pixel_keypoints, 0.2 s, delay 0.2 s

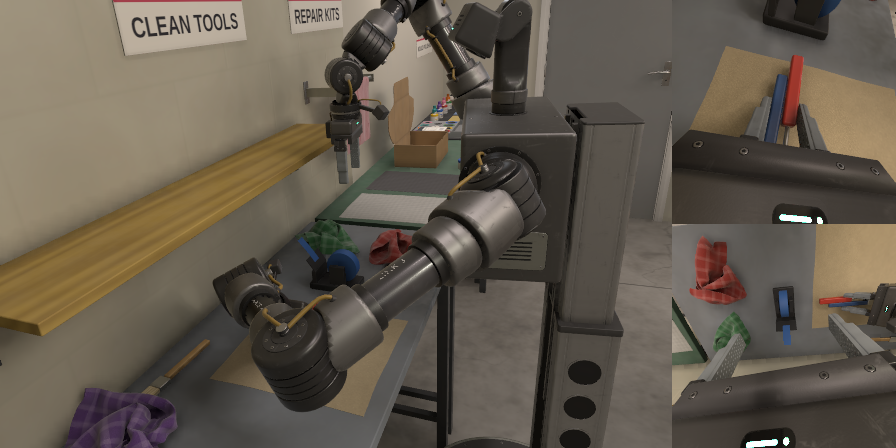R 32 -123 1137, 8 92 38, -25 39 -89, 110. L -77 205 1090, 33 30 89, 93 8 -37, 34. Base. Camera 637, -8 -92 -38

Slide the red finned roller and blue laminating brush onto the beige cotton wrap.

R509340500 L462637473495650477475645475
